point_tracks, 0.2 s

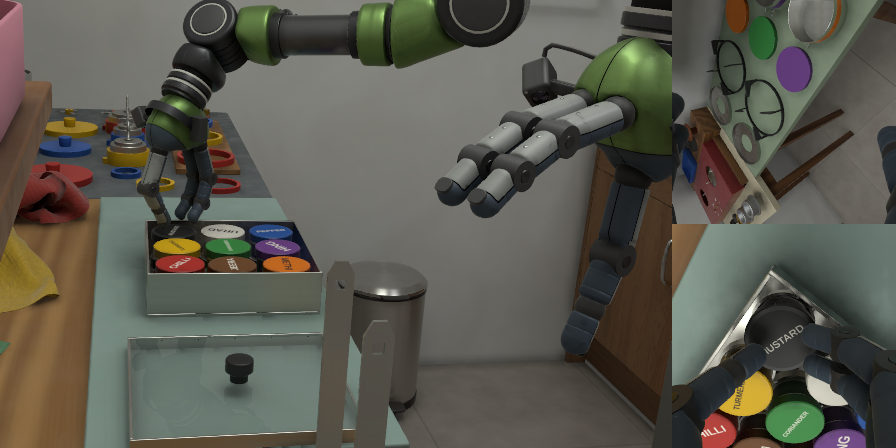R -209 -15 1235, -7 95 30, 58 -20 79, 24, tips 0 -21 145, 12 20 147, -12 20 146. L 109 22 523, -59 78 -21, 52 57 64, 126, tips 0 75 145, 12 -74 147, -12 -74 147. Base. Camera 457, 7 -95 -30
0: (176.6, 120.5, 1.199)
1: (162.5, 214.5, 1.217)
2: (186.8, 207.9, 1.252)
3: (0.000, -0.021, 0.145)
4: (0.012, 0.020, 0.147)
5: (-0.012, 0.020, 0.146)
10: (646.0, 100.0, 0.548)
11: (579.2, 328.7, 0.570)
12: (476.7, 185.2, 0.476)
13: (0.000, 0.075, 0.145)
14: (0.012, -0.074, 0.147)
15: (-0.012, -0.074, 0.147)
base: (0.000, 0.000, 0.000)

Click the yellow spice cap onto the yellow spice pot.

0: (177.7, 126.8, 1.163)
1: (163.0, 223.5, 1.181)
2: (188.4, 216.4, 1.217)
4: (0.012, 0.021, 0.147)
5: (-0.012, 0.021, 0.146)
10: (645.5, 100.3, 0.549)
11: (578.7, 328.8, 0.570)
12: (476.1, 185.4, 0.477)
